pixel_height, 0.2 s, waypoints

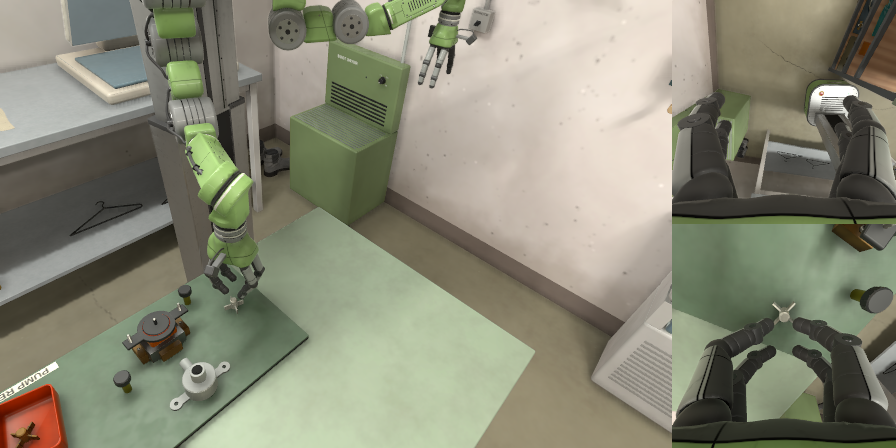R -158 680 570, -1 100 0, -97 -1 26, 20, tips 19 -18 146, 18 18 146, -18 18 146, -18 -18 147. L 345 458 1259, 0 100 0, -52 0 -86, 126, tips 18 74 147, 18 -74 147, -18 -74 147, -18 74 147. Base. Camera 745, 5 65 75, 100 -8 0

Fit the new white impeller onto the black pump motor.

R235285063500500500499t500501500i500500500m500500500r500500500 L434074287500500500500 B500500500
